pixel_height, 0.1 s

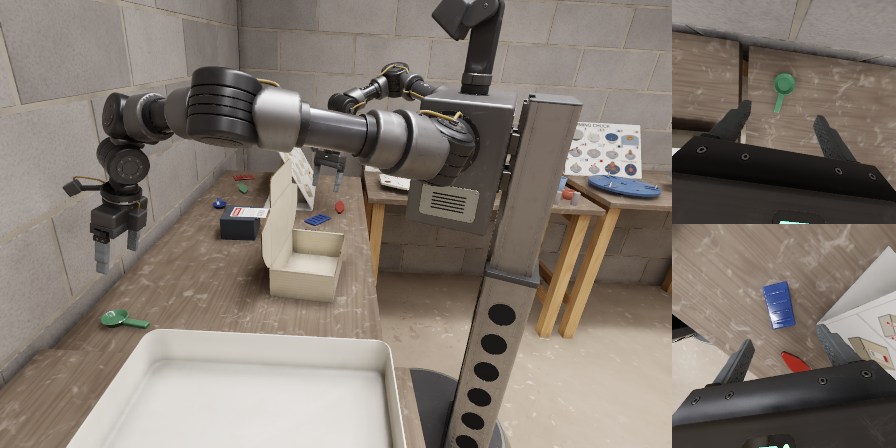R -15 456 1365, -13 97 -18, -79 0 61, 88. L -424 406 704, -22 97 2, 12 0 99, 87. Base. Camera 581, 2 41 91, 100 -5 0

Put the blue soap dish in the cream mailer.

R321191107 L113273129500505500500 B500500500
